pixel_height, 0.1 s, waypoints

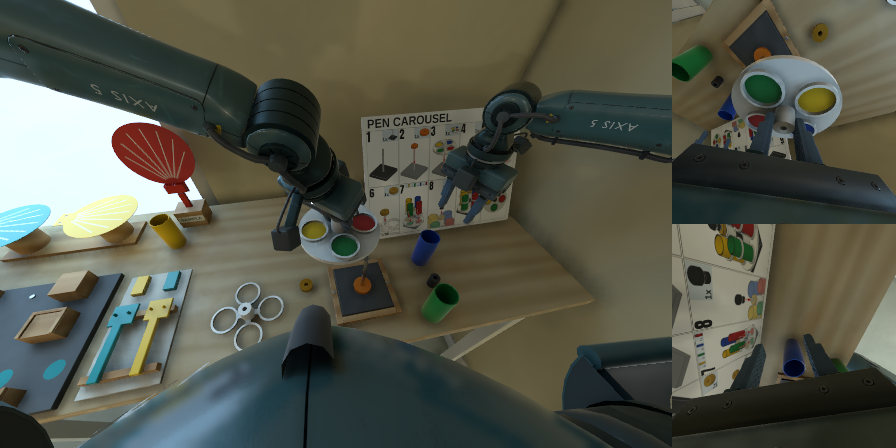R 264 336 359, 0 100 1, 58 1 -82, 54. L 4 280 274, 24 91 34, -82 0 58, 28. Base. Head -5 47. Camera 471, 0 73 68, 100 0 0

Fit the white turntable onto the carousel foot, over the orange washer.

R455208135 L365235188500502500488 B501501500 E501500
